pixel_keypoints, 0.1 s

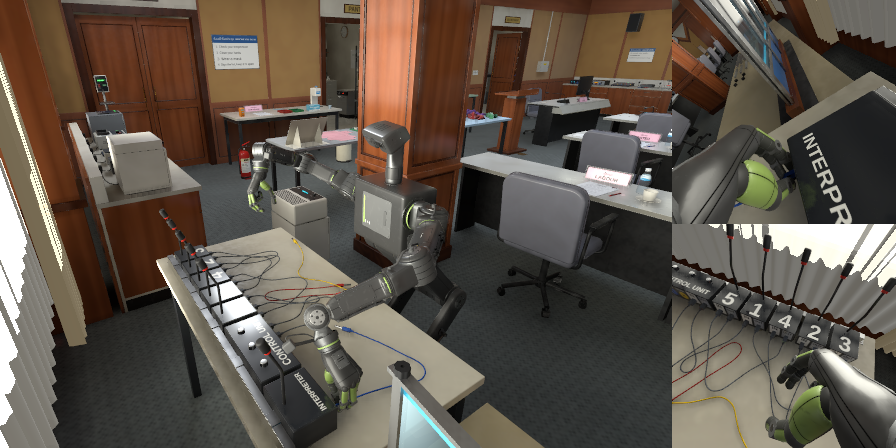R -276 -75 1567, 49 83 25, -77 55 -33, 44, tips 15 17 124, 24 76 125, 7 77 125, -10 41 66, -21 39 60. L 10 445 968, 0 92 39, -66 -29 69, 4, tips 14 -37 124, 24 -56 126, 6 -55 125, -10 -43 56, -22 -42 51. Base. Camera 1642, 0 -91 -40

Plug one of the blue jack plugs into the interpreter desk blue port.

R415432500439463501424478499t500499500m500501500r500500500l500500500 L499710497496763494500769499t508453469i494526486m498525484r500500500l500500500 B500500500
